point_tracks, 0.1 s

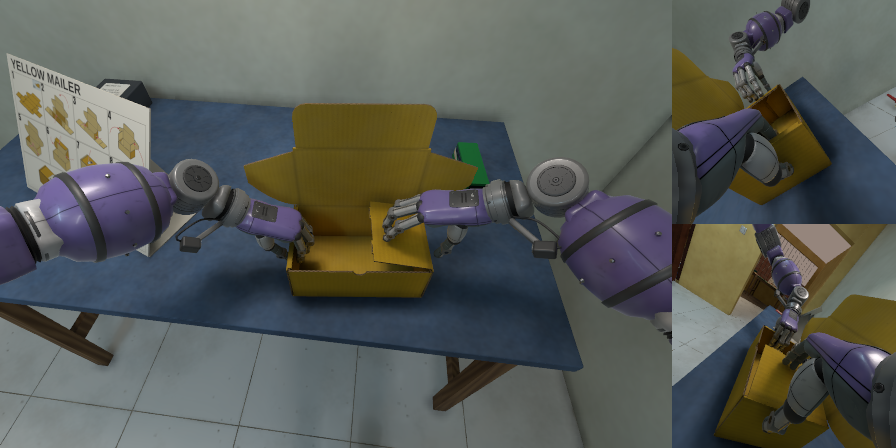R 137 32 571, -31 54 78, -93 -35 -13, 82, tips 15 -2 124, 21 96 126, 4 95 125, -12 96 122. L -79 61 621, 21 60 77, -98 13 16, 4, tips 15 -36 123, 20 -55 125, 4 -55 125, -12 -57 121. Base. Head 0 52. Camera 584, 0 -62 -79
0: (454.9, 200.9, 0.477)
1: (439.9, 251.6, 0.577)
2: (386.9, 231.5, 0.564)
3: (0.015, -0.002, 0.124)
4: (0.021, 0.096, 0.126)
5: (0.004, 0.095, 0.125)
6: (-0.012, 0.096, 0.122)
10: (270.6, 216.0, 0.529)
11: (287.4, 255.9, 0.623)
12: (299.4, 254.5, 0.619)
13: (0.015, -0.036, 0.123)
14: (0.020, -0.055, 0.125)
15: (0.004, -0.055, 0.125)
16: (-0.012, -0.057, 0.121)
base: (0.000, 0.000, 0.000)
head: (-0.002, 0.906)

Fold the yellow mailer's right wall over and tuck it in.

0: (453.7, 196.7, 0.487)
1: (437.6, 246.4, 0.590)
2: (385.8, 232.0, 0.566)
5: (0.004, 0.096, 0.125)
10: (271.2, 217.6, 0.532)
11: (288.8, 257.1, 0.626)
12: (298.9, 255.8, 0.623)
13: (0.017, -0.064, 0.111)
14: (0.020, -0.038, 0.118)
15: (0.005, -0.046, 0.121)
16: (-0.012, -0.051, 0.118)
